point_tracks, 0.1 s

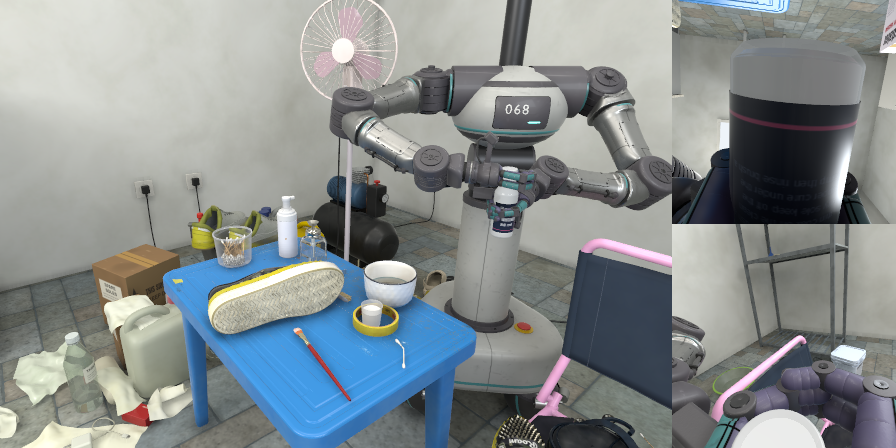R 327 -73 668, 95 13 -30, -32 36 -88, 0, tips 0 17 78, 8 4 77, -8 4 77. L 260 -16 687, -75 41 -52, 65 28 -71, 0, tips 0 -5 89, 8 4 90, -8 5 90. Camera 904, 0 -94 -35
0: (461.3, 170.7, 0.704)
1: (538.4, 175.7, 0.677)
2: (539.7, 179.0, 0.659)
3: (0.000, 0.017, 0.078)
4: (0.008, 0.004, 0.077)
5: (-0.008, 0.004, 0.077)
10: (529.8, 186.5, 0.750)
11: (498.8, 214.6, 0.680)
12: (487.7, 211.5, 0.694)
13: (0.000, -0.005, 0.089)
14: (0.008, 0.004, 0.090)
15: (-0.008, 0.005, 0.090)

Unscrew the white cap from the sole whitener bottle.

0: (461.3, 171.0, 0.704)
1: (537.7, 174.1, 0.686)
2: (540.5, 181.0, 0.650)
3: (0.000, -0.019, 0.097)
4: (0.008, 0.020, 0.090)
5: (-0.008, 0.020, 0.090)
10: (529.8, 186.2, 0.750)
11: (498.8, 214.4, 0.680)
12: (487.7, 211.2, 0.694)
13: (0.000, -0.022, 0.076)
14: (0.008, 0.022, 0.076)
15: (-0.008, 0.020, 0.080)
